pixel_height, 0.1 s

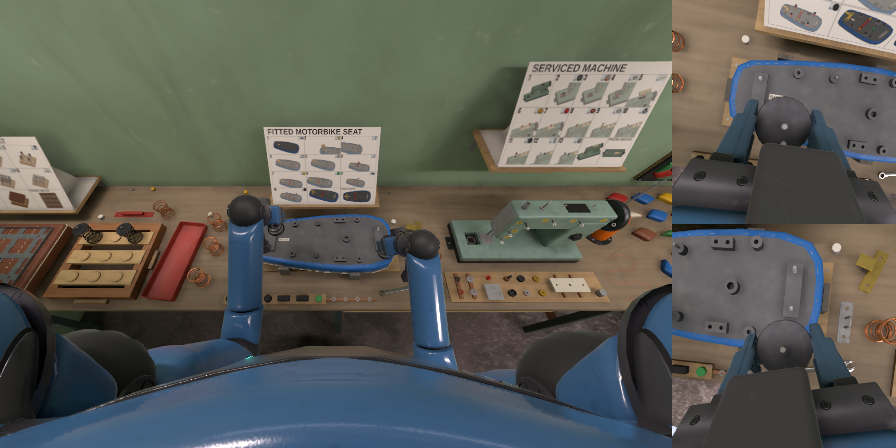R 169 705 370, -13 86 49, 97 0 26, 54. L -199 643 426, 0 87 50, 100 0 0, 55. Base. Head 0 58. Camera 947, 0 85 53, 100 0 0

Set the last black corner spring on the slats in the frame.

R388242243500500500490 L271216304500500500491 B500524501
